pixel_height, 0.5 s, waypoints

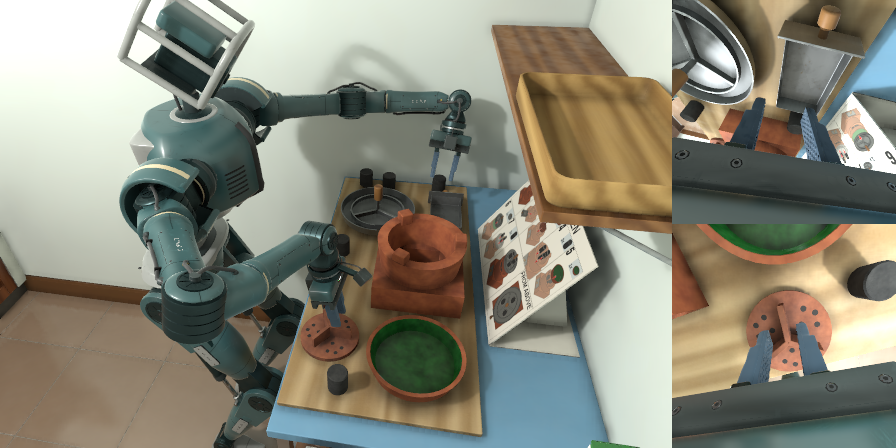R -9 781 691, 17 98 -5, -27 0 -96, 28. L 293 736 1176, -19 90 -40, 96 10 -25, 42. Base. Camera 876, -1 61 79, 100 2 0

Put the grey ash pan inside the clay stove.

R337314095500500500500 L446182077524493483500 B500500500
